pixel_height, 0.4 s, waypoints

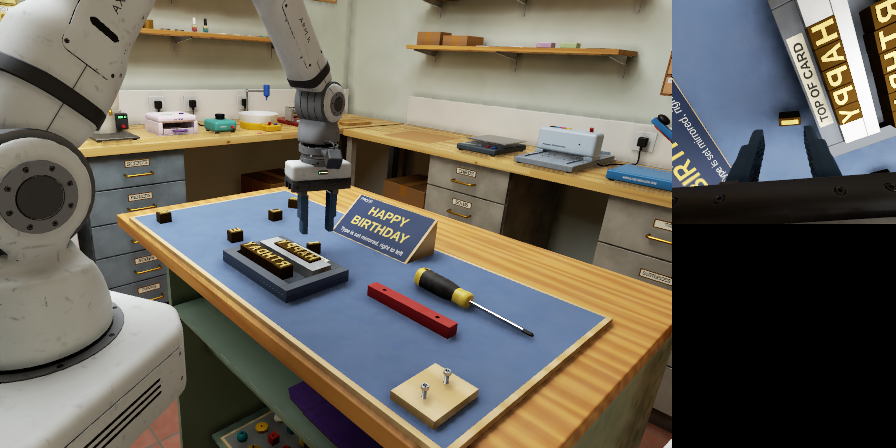R -22 297 823, 1 100 0, -92 1 -39, 40. Base. Camera 360, 2 33 94, 100 -5 0

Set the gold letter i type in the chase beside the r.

R315230053500500500500 B500500500
